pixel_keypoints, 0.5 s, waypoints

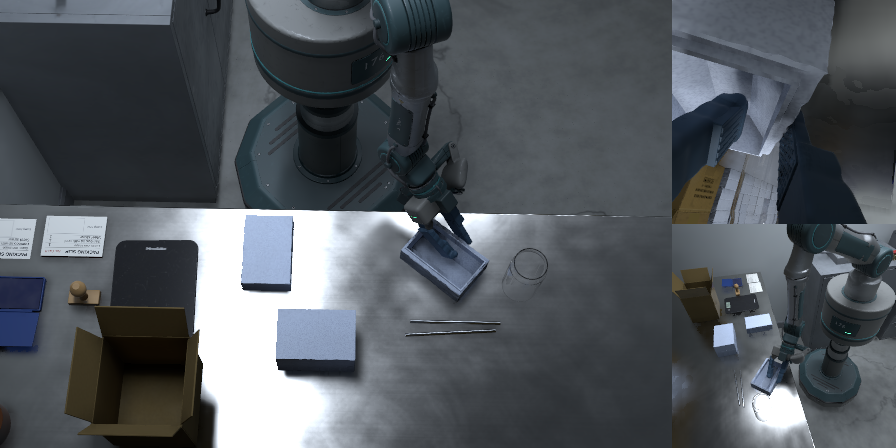R 256 33 1865, 52 70 49, 65 -69 30, 30. Camera 1758, 0 -40 -92

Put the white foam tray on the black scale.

R597460500619529502627515498
